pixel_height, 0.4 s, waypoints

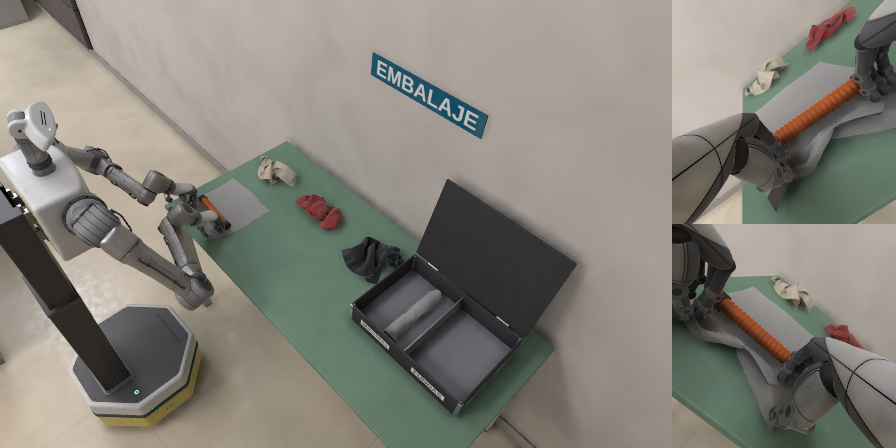R -491 1580 1362, 1 100 1, 69 -1 72, 38, tips 14 24 134, 24 77 136, 7 78 136, -11 78 131. L -604 1579 1505, 0 100 0, -75 0 -66, 0, tips 17 -43 135, 23 -56 136, 8 -55 137, -12 -51 131. Base. Camera 1603, 2 75 67, 100 -2 0

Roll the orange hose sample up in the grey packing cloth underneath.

R211231017500500500499t500500500i500499500m500500500r500499500 L190205023t504469486i499517492m498512494r500500500 B500500500
